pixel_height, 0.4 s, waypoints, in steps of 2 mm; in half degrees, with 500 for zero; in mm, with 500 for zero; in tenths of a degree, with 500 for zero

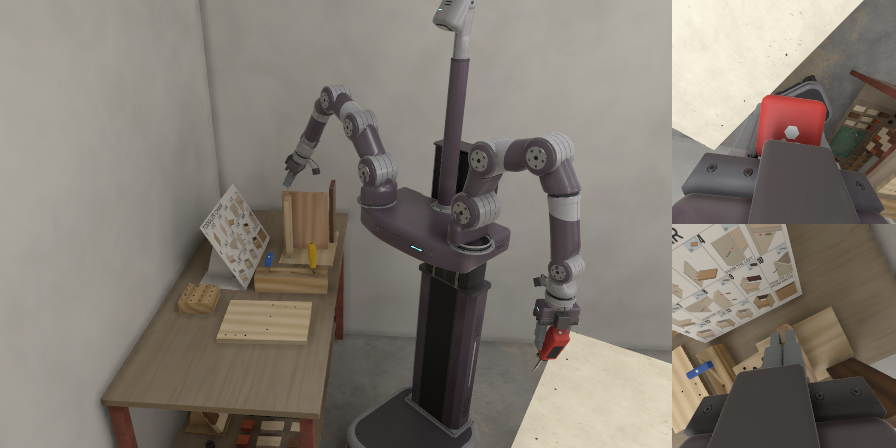R -199 830 2005, -44 88 17, 38 1 93, 6. L 543 882 1065, 0 100 -1, -100 0 -2, 46. Base. Camera 1908, 0 45 89, 100 0 0

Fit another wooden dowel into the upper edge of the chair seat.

R286183536500500500494 L549342513500500500490 B500500500
